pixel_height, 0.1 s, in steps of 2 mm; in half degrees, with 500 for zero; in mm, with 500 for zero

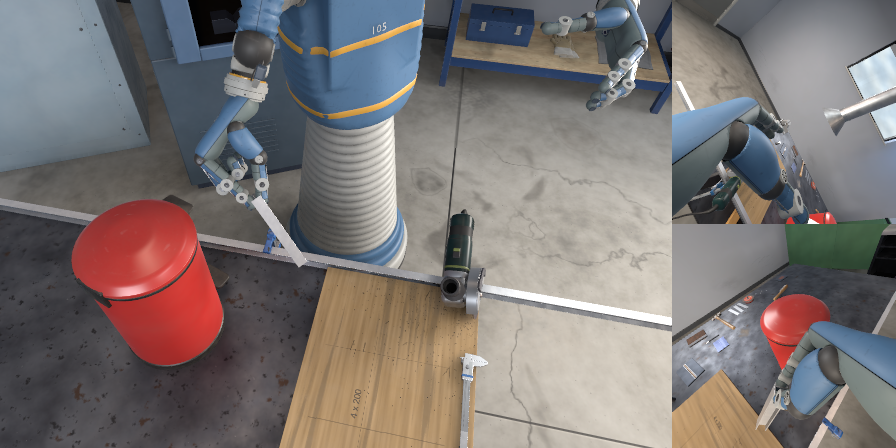R -188 806 707, 39 77 -50, -92 28 -27, 0, tips 26 47 197, 33 71 196, 11 72 102, -19 64 101. L 514 607 937, -88 7 -46, -47 -25 85, 154, tips 26 17 196, 37 -167 199, 7 -168 200, -22 -169 194. Camera 2071, 0 78 62, 100 0 0

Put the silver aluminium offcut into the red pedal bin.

R252212608485497479500t501506499i500497499m500500501r500500500 L577056732500500500500
